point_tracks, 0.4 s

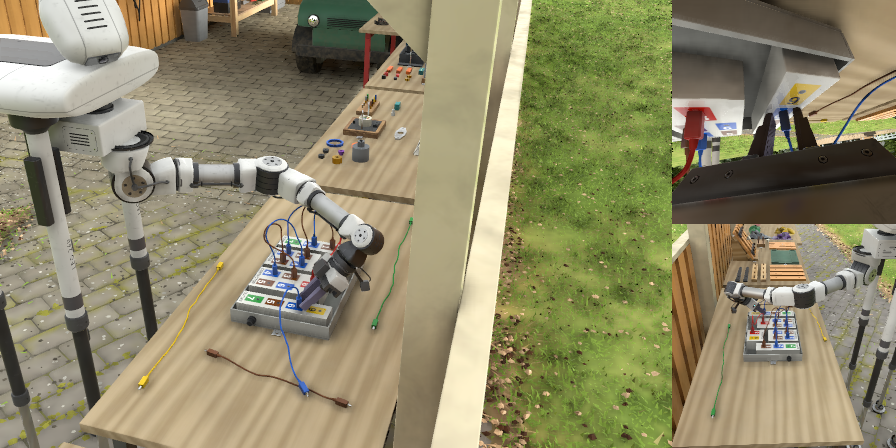R -80 192 1625, -70 69 19, 24 48 -85, 26. Base. Camera 1026, 2 -88 -48
0: (336.8, 267.3, 1.602)
1: (301.2, 294.7, 1.644)
2: (304.9, 305.2, 1.605)
base: (0.000, 0.000, 0.000)

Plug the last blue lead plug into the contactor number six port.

0: (340.8, 262.1, 1.597)
1: (305.5, 290.0, 1.639)
2: (309.3, 300.5, 1.601)
